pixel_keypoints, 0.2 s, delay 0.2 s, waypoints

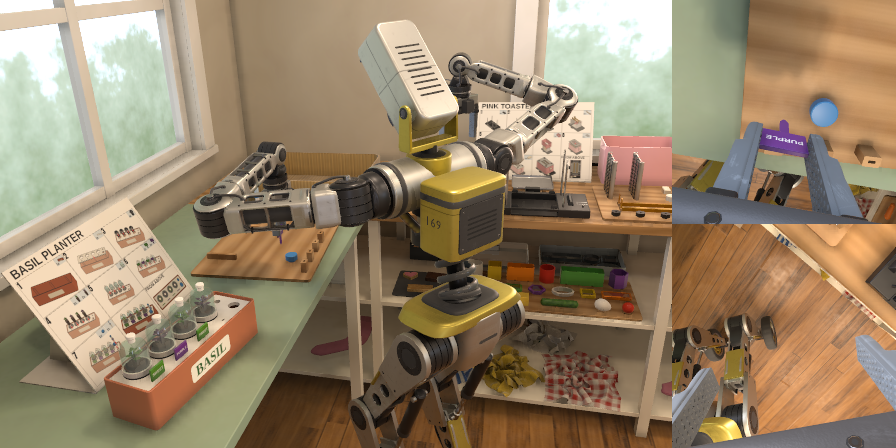R 361 -258 1762, 5 92 39, 81 -26 52, 110. L -153 11 1614, 6 92 39, 29 -39 88, 35. Base. Camera 1583, -6 -92 -39

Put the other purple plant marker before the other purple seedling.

R621308500605375500635363500 L419454443428514442420524447 B500500500
